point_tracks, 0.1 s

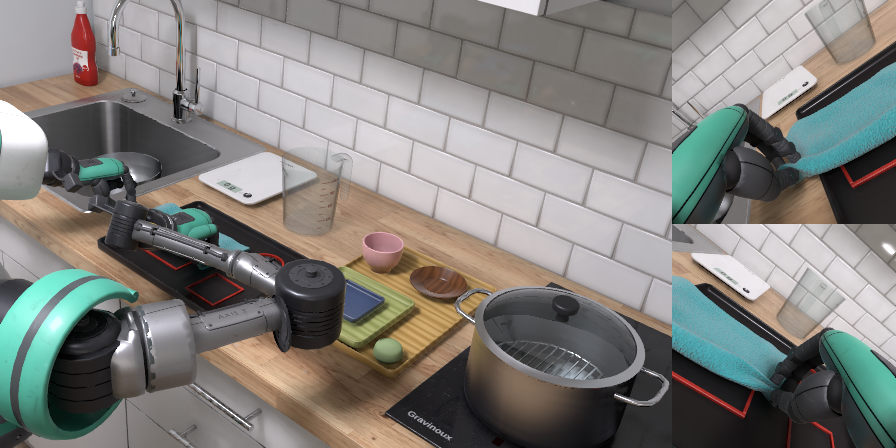R -244 53 1402, 12 65 75, 59 -66 47, 2, tips 15 39 124, 23 56 125, 5 56 127, -10 43 56, -22 42 51. L -399 -32 1514, 25 70 67, -66 63 -41, 0, tips 15 -37 124, 25 -52 126, 4 -52 126, -10 -43 56, -22 -42 51. Base. Camera 779, 8 -87 -48
0: (179.0, 208.4, 1.312)
1: (192.9, 257.5, 1.397)
2: (201.3, 249.0, 1.407)
3: (0.015, 0.039, 0.124)
4: (0.023, 0.056, 0.125)
5: (0.005, 0.056, 0.127)
6: (-0.010, 0.043, 0.056)
7: (-0.022, 0.042, 0.051)
10: (97.6, 158.6, 1.433)
11: (121.7, 209.4, 1.509)
12: (129.8, 202.9, 1.518)
13: (0.015, -0.037, 0.124)
14: (0.025, -0.052, 0.126)
15: (0.004, -0.052, 0.126)
16: (-0.010, -0.043, 0.056)
17: (-0.022, -0.042, 0.051)
base: (0.000, 0.000, 0.000)

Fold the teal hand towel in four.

0: (170.7, 216.0, 1.308)
1: (188.4, 263.9, 1.394)
2: (195.9, 256.0, 1.403)
3: (0.017, 0.057, 0.117)
4: (0.022, 0.048, 0.122)
5: (0.006, 0.046, 0.121)
6: (-0.011, 0.043, 0.057)
7: (-0.021, 0.041, 0.052)
10: (91.9, 166.4, 1.427)
11: (117.4, 215.5, 1.506)
12: (125.4, 208.8, 1.514)
13: (0.017, -0.056, 0.117)
14: (0.022, -0.043, 0.122)
15: (0.005, -0.044, 0.121)
16: (-0.010, -0.043, 0.057)
17: (-0.021, -0.042, 0.050)
